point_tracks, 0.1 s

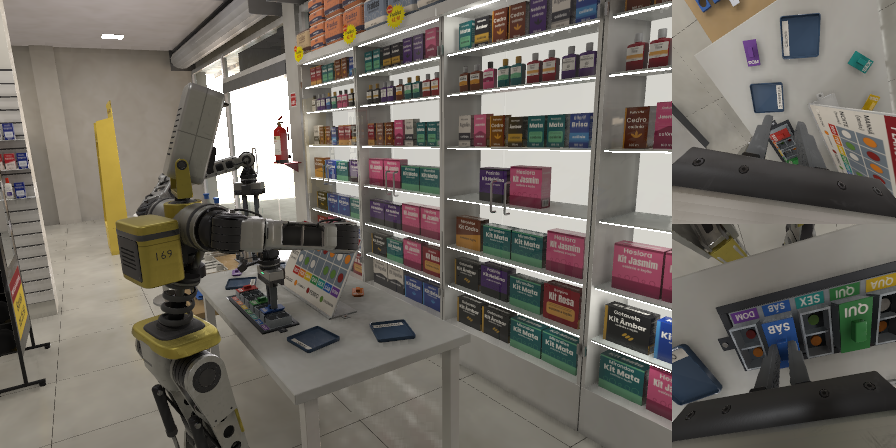R -202 253 1458, 5 98 20, -49 -15 86, 13. L -332 -45 1804, 5 98 20, 98 -1 -19, 32. Base. Camera 589, -5 -98 -20
0: (268.7, 266.5, 1.434)
1: (273.6, 304.2, 1.444)
2: (269.8, 301.0, 1.472)
10: (248.0, 181.2, 1.779)
11: (257.0, 211.5, 1.799)
12: (244.5, 211.7, 1.808)
base: (0.000, 0.000, 0.000)

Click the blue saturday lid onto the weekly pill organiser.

0: (268.8, 268.3, 1.435)
1: (273.5, 305.7, 1.447)
2: (270.2, 303.0, 1.472)
